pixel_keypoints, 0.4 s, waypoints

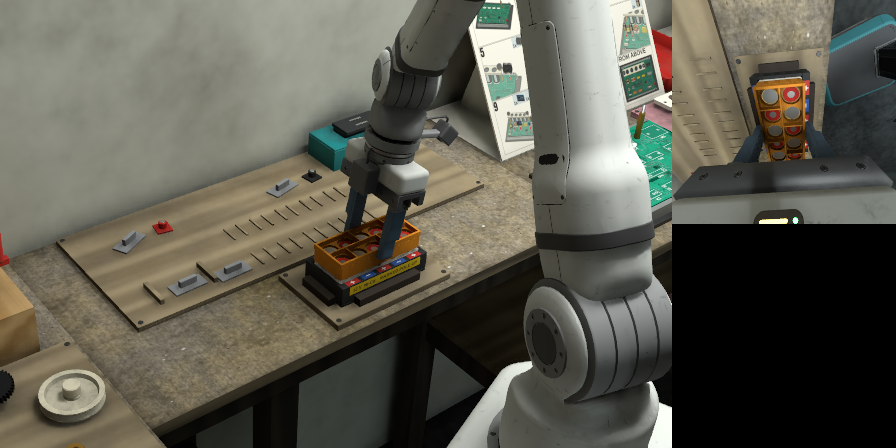R 43 17 1377, -19 86 47, 62 47 -63, 56. Camera 848, 5 -83 -56

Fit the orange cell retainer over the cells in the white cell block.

R551401502510499505554549499
